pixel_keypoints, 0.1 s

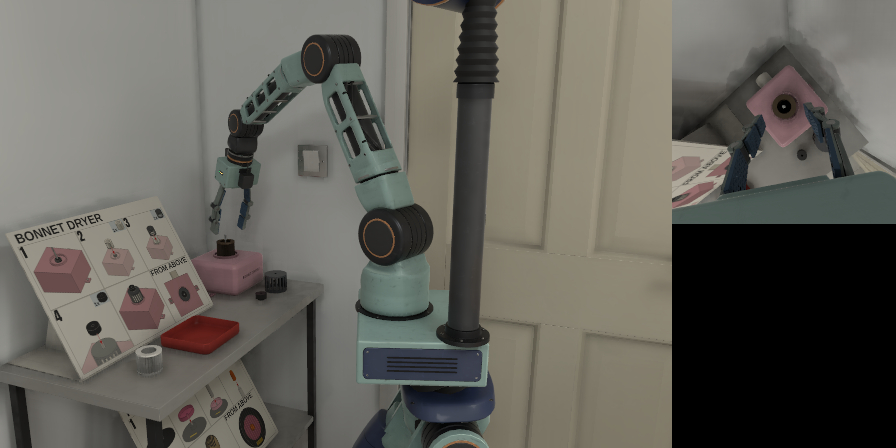R -280 -1 1567, -23 86 46, 74 -15 65, 70. Base. Camera 527, 0 -97 -22

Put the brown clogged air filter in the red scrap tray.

R399443504 B500500500
